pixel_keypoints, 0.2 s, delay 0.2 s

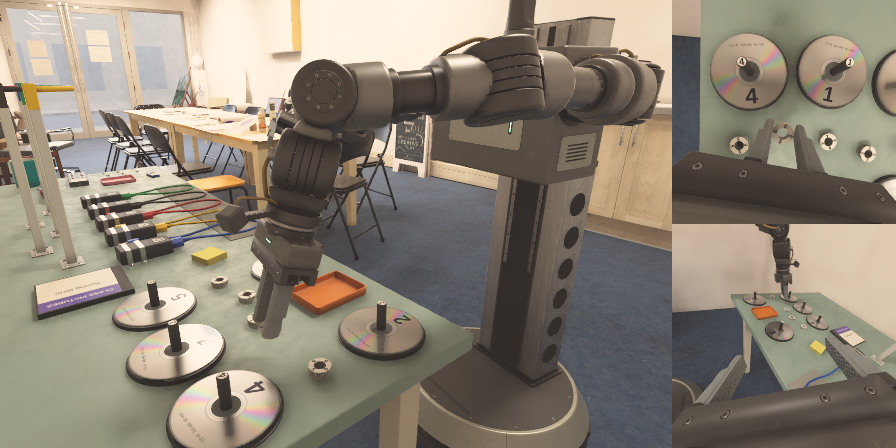R -103 -187 1015, 0 65 -76, -90 -34 -29, 110. L -90 124 539, -26 95 19, -47 -29 83, 29. Camera 354, -1 -94 -33

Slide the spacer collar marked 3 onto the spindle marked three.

R461351500 L454440606432554586435562632
